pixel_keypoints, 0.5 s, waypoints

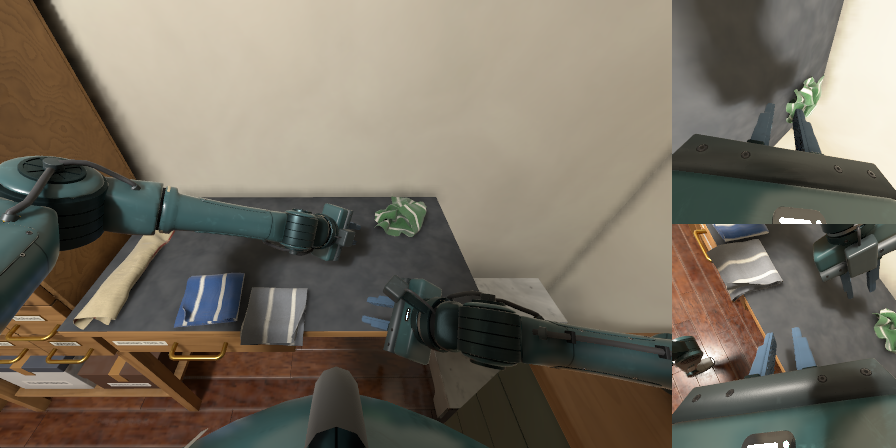R 66 156 489, -52 15 84, 32 -88 35, 24. L 40 24 653, 51 7 86, 29 -95 -9, 27. Base. Head 0 42. Camera 1382, 0 -74 -67

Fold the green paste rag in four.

R589643500 L510502587537491568530514576
